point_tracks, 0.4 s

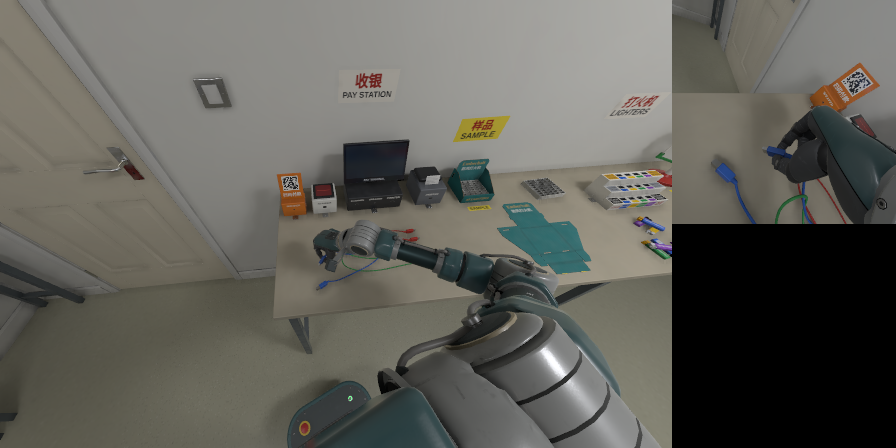R -40 109 739, -10 63 77, -77 -54 34, 0, tips 16 37 124, 16 57 125, 7 45 63, -10 43 56, -22 42 51. Base. Head -27 51. Camera 1540, 0 -63 -78
0: (325.2, 234.9, 0.646)
1: (325.1, 258.3, 0.735)
2: (320.5, 254.7, 0.742)
3: (0.016, 0.037, 0.124)
4: (0.016, 0.057, 0.125)
5: (0.007, 0.045, 0.063)
6: (-0.010, 0.043, 0.056)
7: (-0.022, 0.042, 0.051)
base: (0.000, 0.000, 0.000)
head: (-0.471, 0.885)

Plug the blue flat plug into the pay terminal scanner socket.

0: (317.4, 238.9, 0.633)
1: (329.7, 252.7, 0.737)
2: (324.5, 250.1, 0.744)
3: (0.017, 0.044, 0.121)
4: (0.017, 0.049, 0.122)
7: (-0.022, 0.041, 0.052)
